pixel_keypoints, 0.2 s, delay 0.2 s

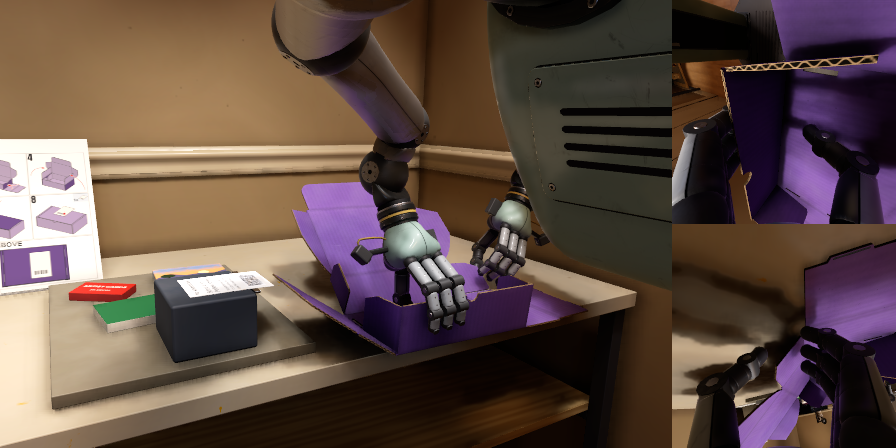R 290 91 1020, -48 87 -10, 31 6 -95, 37, tips 0 -28 145, 23 27 146, 0 27 146, -23 27 146. L 138 141 759, 27 94 -19, -40 29 87, 49, tips 0 31 142, 23 -36 146, 0 -36 146, -23 -36 146. Base. Camera 321, 2 -98 -20

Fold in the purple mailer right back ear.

R672486475634562471651569478t500506499i500498500m500497500r500497500 L568535498580657498608646492t500507502i500501500m500501500r500501500 B500500500
